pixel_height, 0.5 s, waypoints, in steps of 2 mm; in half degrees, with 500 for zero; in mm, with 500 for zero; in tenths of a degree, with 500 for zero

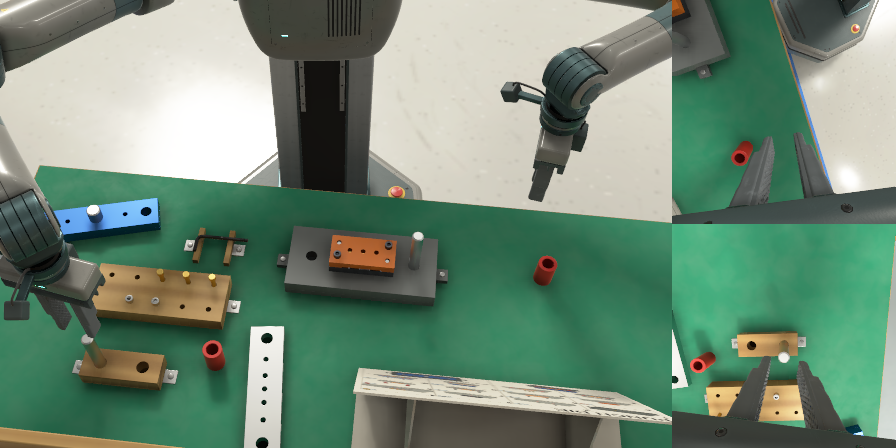R -383 1097 563, 0 100 0, -96 0 28, 36. L 346 1129 841, 0 100 0, 28 0 96, 28. Base. Camera 2117, 0 83 56, 100 0 0

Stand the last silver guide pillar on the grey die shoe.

R089343474 L538185494500500500500 B500500500
